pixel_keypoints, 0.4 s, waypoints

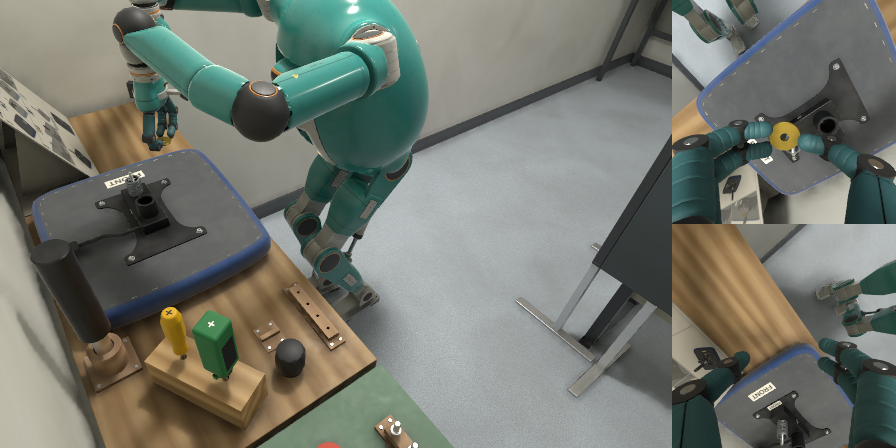R -443 -376 1162, -3 73 69, 100 -1 6, 75, tips 0 -47 145, 12 46 147, -12 46 146. L -367 -174 970, -5 73 68, -4 68 -73, 24, tips 0 22 130, 12 -19 130, -12 -19 130. Base. Camera 1523, 4 -73 -68

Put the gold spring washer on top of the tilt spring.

R316206500307278500347278501t500499500i500500500m500501500 L316297500326381506330370495t500496499i500503499m500503499 B539503491
